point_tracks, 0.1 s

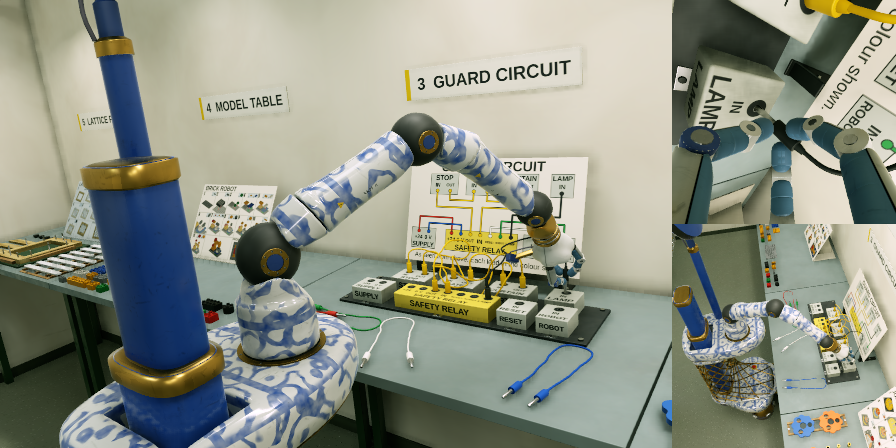R 539 116 1312, 51 59 63, 44 -80 40, 14, tips 0 -19 145, 12 4 146, -12 4 145. Base. Camera 1322, -12 -96 -24
0: (549.6, 243.4, 1.237)
1: (561.3, 278.3, 1.305)
2: (565.3, 266.2, 1.319)
3: (0.000, -0.019, 0.145)
4: (0.012, 0.004, 0.146)
5: (-0.012, 0.004, 0.145)
base: (0.000, 0.000, 0.000)

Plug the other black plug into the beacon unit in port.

0: (549.4, 245.1, 1.236)
1: (561.9, 277.3, 1.307)
2: (564.2, 270.2, 1.315)
3: (0.000, -0.018, 0.145)
4: (0.005, 0.003, 0.143)
5: (-0.006, 0.003, 0.142)
